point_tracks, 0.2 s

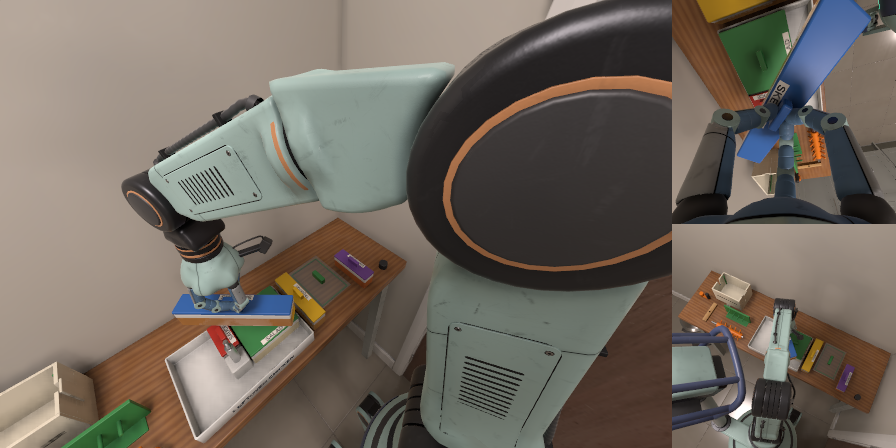R -203 153 455, 0 76 65, -1 65 -76, 6, tips 0 -16 145, 6 7 142, -5 7 142. Base. Head -45 40. Camera 635, 0 -76 -65
0: (209.5, 260.8, 0.377)
1: (233.3, 295.2, 0.465)
2: (228.7, 307.1, 0.445)
3: (0.000, -0.016, 0.145)
4: (0.006, 0.007, 0.142)
5: (-0.005, 0.007, 0.142)
base: (0.000, 0.000, 0.000)
head: (-0.793, 0.704)

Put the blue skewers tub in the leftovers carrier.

0: (214.3, 266.7, 0.368)
1: (236.3, 299.9, 0.457)
2: (234.4, 313.8, 0.435)
3: (0.000, 0.006, 0.131)
4: (-0.014, -0.008, 0.125)
5: (0.014, -0.008, 0.125)
